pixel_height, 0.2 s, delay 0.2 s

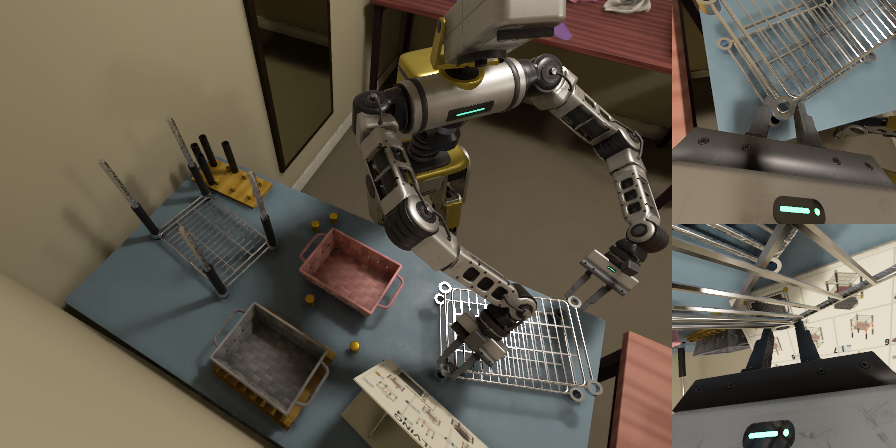R 234 878 212, -61 64 -47, 61 0 -79, 30. L 577 881 370, -56 71 -43, -61 0 79, 30. Base. Camera 986, -2 82 57, 100 2 0

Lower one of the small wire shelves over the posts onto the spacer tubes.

R451373187500487500492 L577285183500487501492 B500500500
